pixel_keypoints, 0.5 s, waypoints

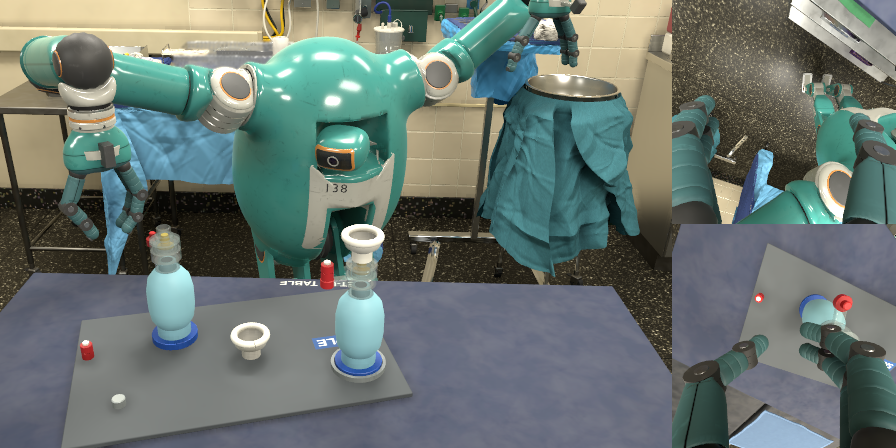R -329 1 960, -1 91 42, 77 -26 58, 30, tips 0 -24 145, 12 23 146, -12 23 146. L 414 -327 1339, -2 90 43, -90 17 -39, 126, tips 0 75 145, 12 -74 147, -12 -74 147. Base. Camera 647, 1 -90 -44

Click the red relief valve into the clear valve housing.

R237544542229654545261645533t500500500i500500500m500500500 L712165500674262500731253500 B500500500
